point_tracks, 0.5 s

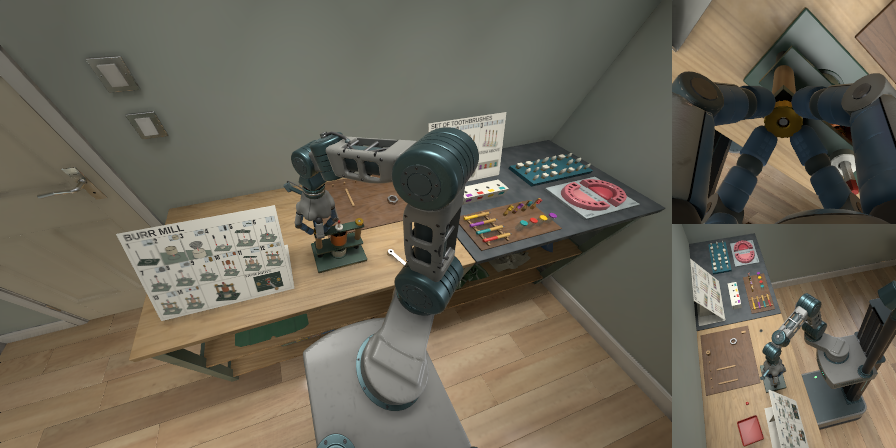R -59 17 725, 0 65 76, 97 -17 15, 24, tips 0 -22 156, 21 0 157, 0 20 156, -21 0 157. Base. Head -15 50. Camera 1561, 0 -64 -77
0: (314.3, 201.6, 0.633)
1: (310.2, 229.5, 0.721)
2: (323.5, 227.1, 0.728)
3: (0.000, -0.022, 0.156)
4: (0.021, 0.000, 0.157)
5: (0.000, 0.020, 0.156)
6: (-0.021, 0.000, 0.157)
base: (0.000, 0.000, 0.000)
head: (-0.264, 0.871)

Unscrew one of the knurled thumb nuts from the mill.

0: (314.1, 201.6, 0.632)
1: (316.0, 231.7, 0.715)
2: (317.6, 225.0, 0.733)
3: (0.000, -0.013, 0.152)
4: (0.006, 0.000, 0.149)
5: (0.000, 0.007, 0.149)
6: (-0.007, 0.000, 0.149)
